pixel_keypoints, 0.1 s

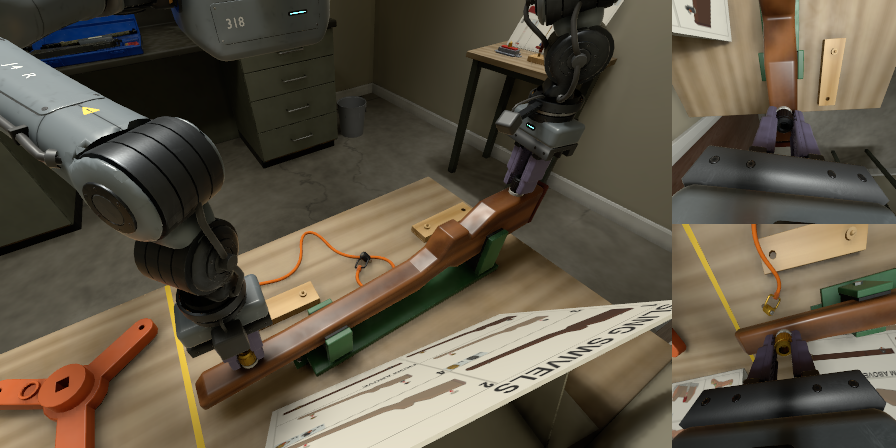R -126 176 436, 5 73 68, 90 -32 28, 23. L 325 -75 557, 4 73 68, -28 -65 71, 23. Camera 528, -5 -73 -68

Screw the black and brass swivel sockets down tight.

R383617498401690512417688486 L709338501679429487684439515
